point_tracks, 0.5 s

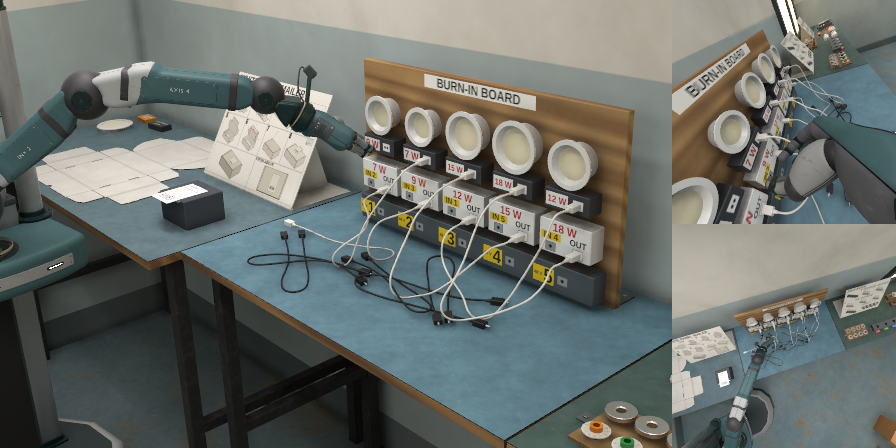R 60 -171 1888, 62 18 76, 57 56 -60, 15, tips 15 26 124, 15 68 125, 7 44 74. Base. Camera 802, -5 -92 -38
0: (327.9, 127.5, 1.796)
1: (358.6, 138.0, 1.898)
2: (368.4, 146.4, 1.878)
3: (0.015, 0.026, 0.124)
4: (0.015, 0.068, 0.125)
5: (0.007, 0.044, 0.074)
base: (0.000, 0.000, 0.000)

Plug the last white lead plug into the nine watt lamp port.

0: (320.1, 125.8, 1.844)
1: (337.6, 152.8, 1.949)
2: (350.4, 156.4, 1.930)
3: (0.015, 0.025, 0.124)
5: (0.006, 0.044, 0.074)
